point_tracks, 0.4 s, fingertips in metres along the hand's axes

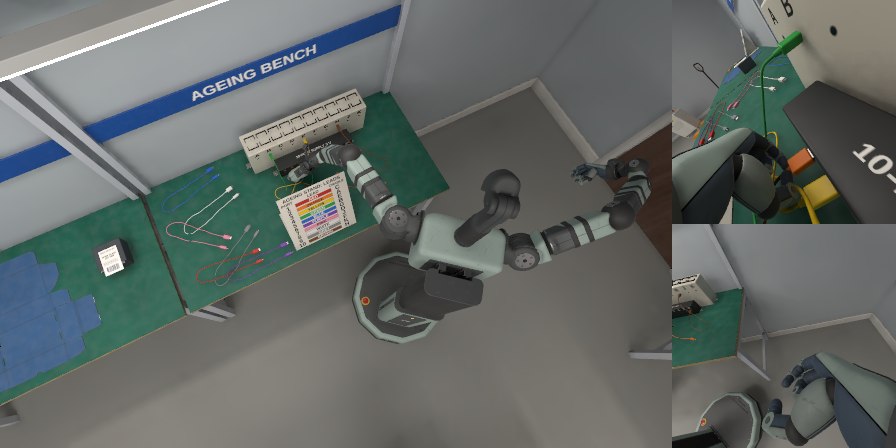R 913 -170 1518, -72 53 44, 0 -64 77, 10, tips 14 23 91, 14 55 91, 6 37 62, -8 34 56. L -189 -221 1836, -9 9 99, 85 -52 12, 0, tips 11 -31 90, 16 -44 92, 5 -38 53, -8 -36 47. Base. Camera 2523, 2 -30 -95
0: (604.0, 160.1, 1.465)
1: (573.8, 181.0, 1.507)
2: (570.2, 176.6, 1.530)
3 thumb: (0.014, 0.023, 0.091)
4 index: (0.014, 0.055, 0.091)
5 middle: (0.006, 0.037, 0.062)
6 ring: (-0.008, 0.034, 0.056)
10: (294.1, 169.8, 1.717)
11: (296.3, 174.5, 1.837)
12: (292.6, 176.7, 1.835)
13 thumb: (0.011, -0.031, 0.090)
14 index: (0.016, -0.044, 0.092)
15 middle: (0.005, -0.038, 0.053)
16 ring: (-0.008, -0.036, 0.047)
base: (0.000, 0.000, 0.000)

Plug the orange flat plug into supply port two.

0: (603.7, 159.7, 1.466)
1: (573.6, 180.6, 1.508)
2: (570.0, 176.3, 1.531)
3 thumb: (0.014, 0.022, 0.091)
5 middle: (0.006, 0.036, 0.062)
10: (293.8, 168.1, 1.719)
11: (296.0, 172.7, 1.839)
12: (292.3, 174.8, 1.837)
13 thumb: (0.015, -0.040, 0.086)
14 index: (0.018, -0.034, 0.086)
